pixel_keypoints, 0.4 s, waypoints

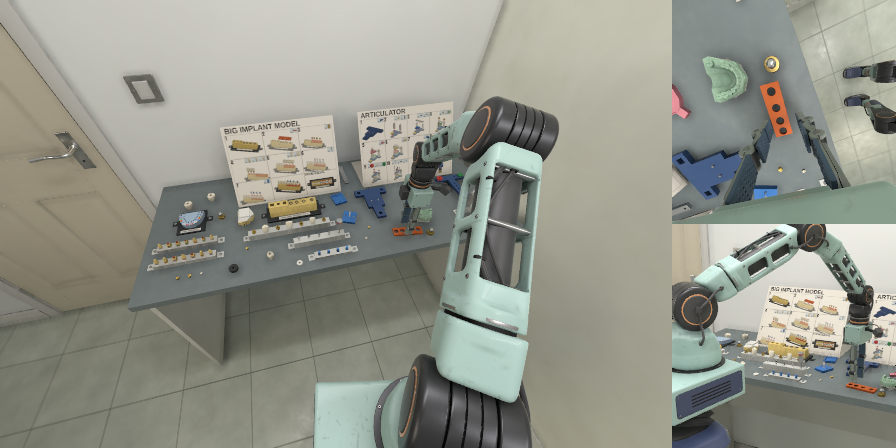R 249 -1 924, 0 67 74, 9 74 -67, 43. Base. Camera 742, 0 -67 -74

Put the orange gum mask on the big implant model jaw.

R579461517569488516574508517
